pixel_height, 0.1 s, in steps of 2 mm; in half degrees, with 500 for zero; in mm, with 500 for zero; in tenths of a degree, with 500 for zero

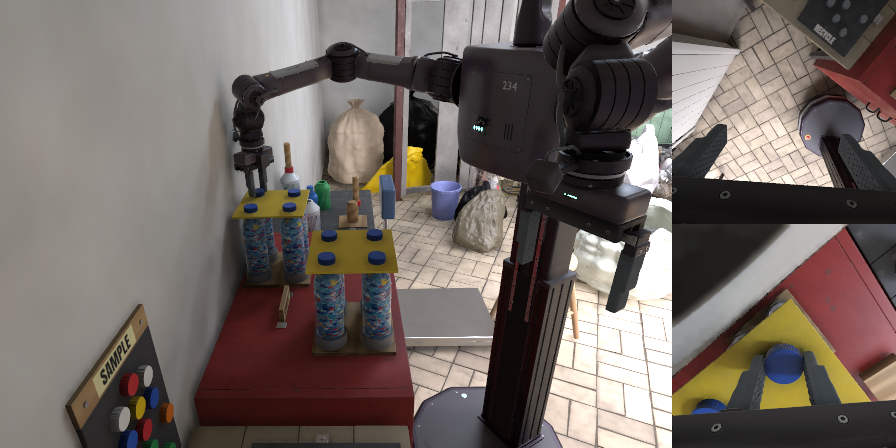R -246 461 1210, 0 100 0, 59 0 81, 36. L 264 294 451, 0 100 0, -48 0 88, 110. Base. Camera 1602, -2 43 90, 100 4 0

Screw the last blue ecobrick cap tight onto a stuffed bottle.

R257190570500501500511 L565274654
